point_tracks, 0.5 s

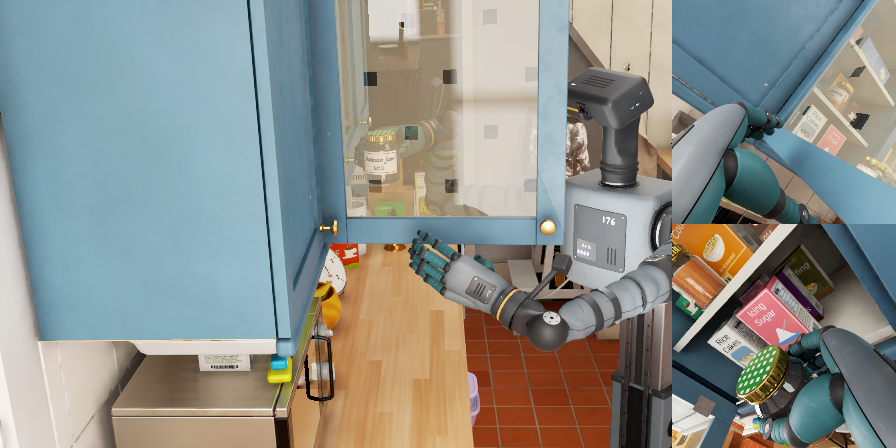R 92 -147 1786, -28 45 -85, -96 -4 29, 62, tips 15 9 124, 20 86 125, 4 87 125, -13 87 122, -28 85 109. L 192 42 1471, -24 -38 89, 87 32 37, 96, tips 15 12 123, 21 -106 124, 4 -106 125, -13 -107 122, -28 -104 102. Camera 955, -6 -95 -31
0: (393.3, 129.7, 1.888)
1: (400.1, 151.2, 1.774)
2: (360.7, 150.7, 1.798)
3: (0.015, 0.009, 0.124)
4: (0.020, 0.086, 0.125)
5: (0.004, 0.087, 0.125)
6: (-0.013, 0.087, 0.122)
7: (-0.028, 0.085, 0.109)
10: (476.9, 279.7, 1.364)
11: (477.7, 258.9, 1.493)
12: (420.7, 237.3, 1.450)
13: (0.015, 0.012, 0.123)
14: (0.021, -0.106, 0.124)
15: (0.004, -0.106, 0.125)
16: (-0.013, -0.107, 0.122)
17: (-0.028, -0.104, 0.102)

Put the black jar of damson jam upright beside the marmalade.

0: (397.2, 104.5, 1.872)
1: (389.9, 124.3, 1.762)
2: (359.5, 123.2, 1.793)
3: (0.017, 0.046, 0.117)
4: (0.020, 0.069, 0.124)
5: (0.004, 0.075, 0.123)
6: (-0.013, 0.082, 0.122)
7: (-0.028, 0.084, 0.109)
10: (476.7, 279.6, 1.365)
11: (477.6, 258.9, 1.494)
12: (420.6, 237.3, 1.451)
